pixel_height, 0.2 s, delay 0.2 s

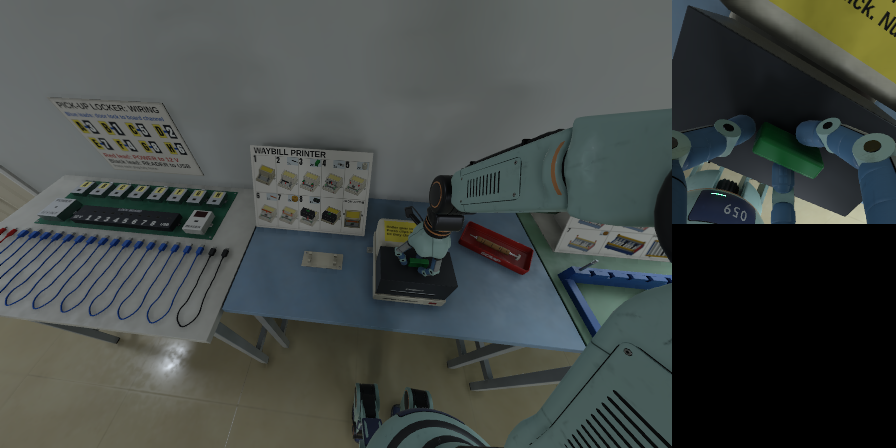R 221 541 302, 0 100 0, 99 0 -12, 33, tips 0 -33 146, 18 9 146, -19 10 146. Base. Camera 692, 0 78 63, 100 0 0

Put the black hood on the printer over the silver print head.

R421255192500500500568t500474501i532520501m468519501 B500500500
